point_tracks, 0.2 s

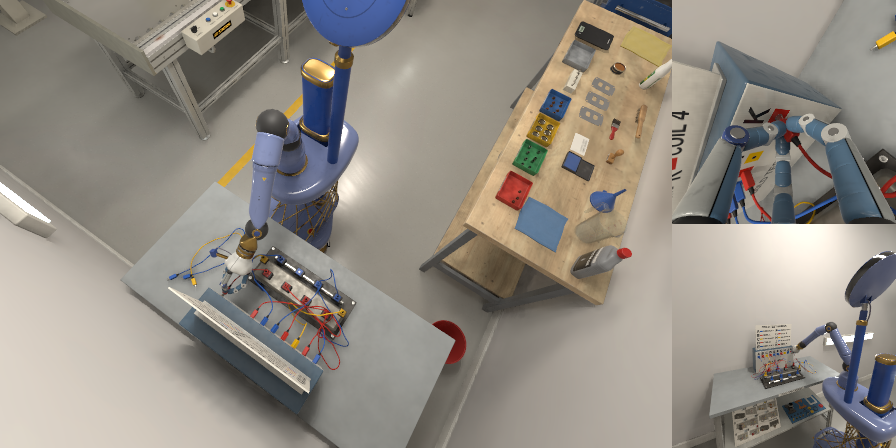R -378 225 1085, -48 83 28, 28 -15 95, 5, tips 0 -5 144, 12 5 145, -12 5 145. Base. Camera 1315, 7 -38 -92
0: (239.6, 260.3, 1.052)
1: (223.5, 289.2, 1.073)
2: (227.8, 286.7, 1.097)
3: (0.000, -0.005, 0.144)
4: (0.012, 0.005, 0.145)
5: (-0.012, 0.005, 0.145)
base: (0.000, 0.000, 0.000)

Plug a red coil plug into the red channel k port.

0: (237.8, 262.2, 1.048)
1: (221.3, 291.4, 1.068)
2: (226.5, 288.5, 1.095)
3: (0.000, -0.001, 0.141)
4: (-0.018, -0.002, 0.124)
5: (0.018, -0.004, 0.123)
